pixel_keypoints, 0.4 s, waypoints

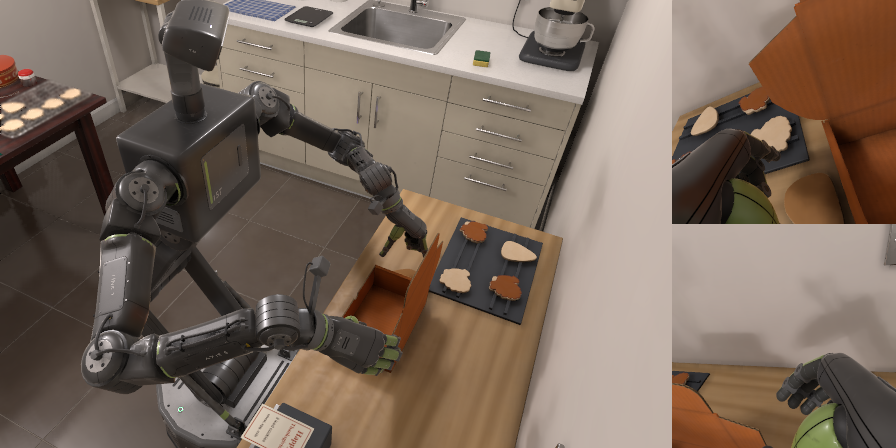R 74 199 938, 35 13 93, 85 36 -37, 46, tips 15 17 124, 21 77 125, 4 78 125, -12 78 122, -27 80 109. L 179 85 1327, -8 86 50, -97 -18 16, 71, tips 15 12 123, 15 -104 124, 6 -44 74, -10 -40 66, -21 -39 59. Base. Camera 1012, 3 -75 -66

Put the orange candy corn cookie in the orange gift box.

R519669500525652499555674501t500500500i500500500m500500500r500500500l500500500 L572519524549572522580582523t500500500i500498500m500500500r500500500l500500500 B500500500
